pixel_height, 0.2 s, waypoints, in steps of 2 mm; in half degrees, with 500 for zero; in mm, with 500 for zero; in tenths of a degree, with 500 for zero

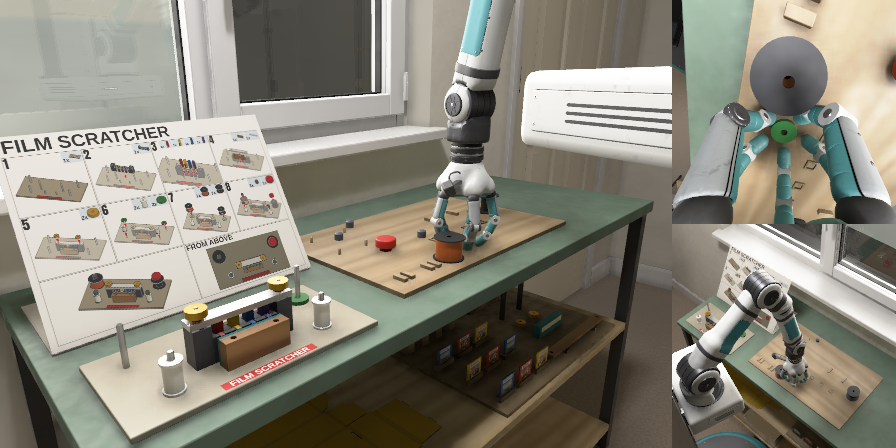R 235 316 916, 0 100 0, -10 0 100, 44, tips 0 -29 147, 30 -10 146, 18 25 147, -18 24 147, -27 -9 147. Base. Camera 1103, -1 29 96, 100 2 0

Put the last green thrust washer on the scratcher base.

R461239391500500500491t500505500i496501500m497496500r503495500l506502499 B500500500
